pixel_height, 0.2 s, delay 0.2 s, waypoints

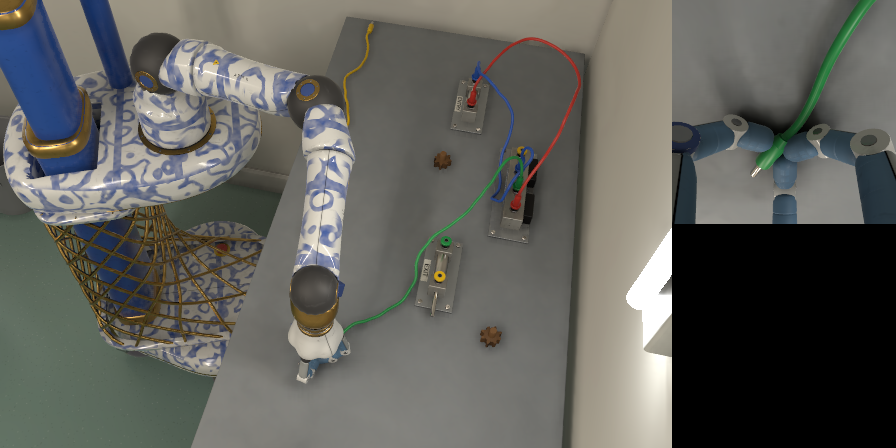R -34 1176 535, -1 100 1, 59 1 -81, 7, tips 0 -17 131, 4 6 130, -9 6 129. Base. Camera 1174, 0 82 58, 100 0 0

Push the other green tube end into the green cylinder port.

R316356009500500500493t500509494i493492493m506496495 B500500500
